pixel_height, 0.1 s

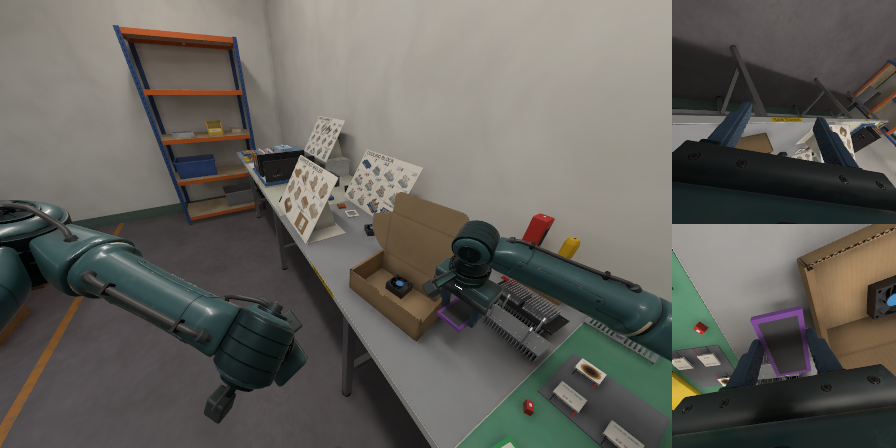R 280 428 342, 18 98 10, -54 1 84, 55. L -105 391 256, -11 81 58, -65 -50 57, 80. Base. Camera 544, 0 50 86, 100 0 0

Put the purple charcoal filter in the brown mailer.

R435294115501491500494 B500500500
